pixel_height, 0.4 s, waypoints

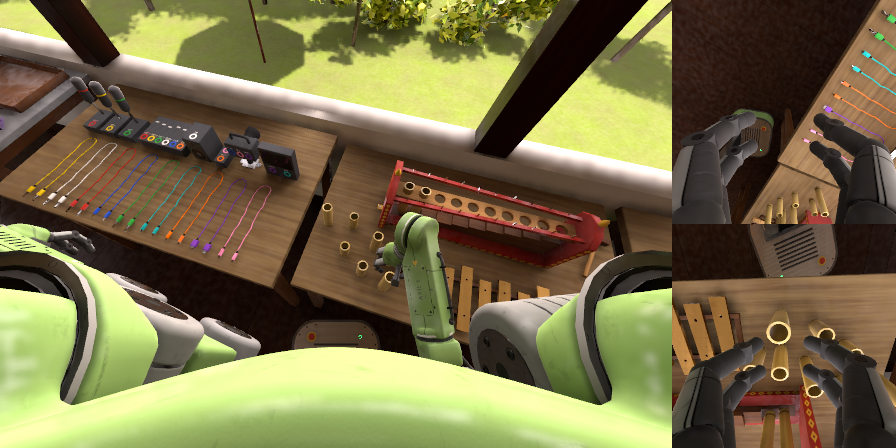R 175 723 219, 0 100 0, -95 0 32, 44, tips 18 -30 147, 18 30 147, -18 30 146, -18 -30 146. L -599 538 165, 0 100 0, -15 0 99, 64, tips 18 40 147, 18 -39 146, -18 -39 146, -18 40 146. Base. Head 0 63. Camera 925, 0 89 45, 100 0 0

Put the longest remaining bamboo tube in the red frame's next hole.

R391274174499500500501i500500500m500500500r500500500 L074266387500500500501t500500500i500500500m500500500r500500500 B500500500
